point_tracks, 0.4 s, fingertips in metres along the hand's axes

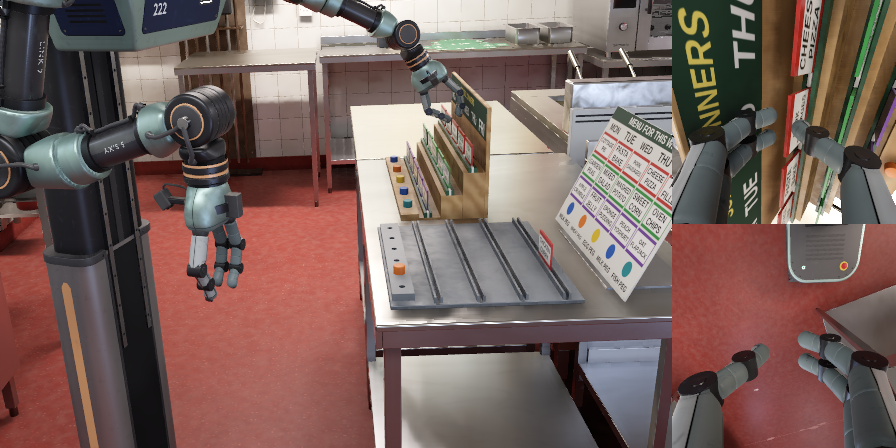R -165 81 1024, 4 94 35, 32 -34 88, 26, tips 0 -22 146, 12 21 147, -12 21 147. L 293 -279 1865, 56 77 31, -83 54 17, 13, tips 0 16 145, 12 -15 146, -12 -15 147. Base. Camera 594, -4 -94 -35
0: (208.0, 199.7, 0.982)
1: (208.6, 288.6, 1.004)
2: (224.0, 274.9, 1.044)
3 thumb: (0.000, -0.022, 0.146)
4 index: (0.012, 0.021, 0.147)
5 middle: (-0.012, 0.021, 0.147)
10: (426.0, 73.2, 1.828)
11: (445.3, 116.3, 1.868)
12: (456.5, 108.9, 1.863)
13 thumb: (0.000, 0.016, 0.145)
14 index: (0.012, -0.015, 0.146)
15 middle: (-0.012, -0.015, 0.147)
base: (0.000, 0.000, 0.000)

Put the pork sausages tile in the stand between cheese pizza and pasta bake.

0: (208.0, 199.7, 0.982)
1: (208.6, 288.5, 1.004)
2: (223.9, 274.8, 1.044)
3 thumb: (0.000, -0.023, 0.146)
4 index: (0.012, 0.021, 0.146)
5 middle: (-0.012, 0.021, 0.146)
10: (421.2, 73.6, 1.837)
11: (431.9, 120.7, 1.879)
12: (452.6, 109.4, 1.871)
13 thumb: (0.000, 0.031, 0.145)
14 index: (0.012, -0.030, 0.146)
15 middle: (-0.012, -0.030, 0.147)
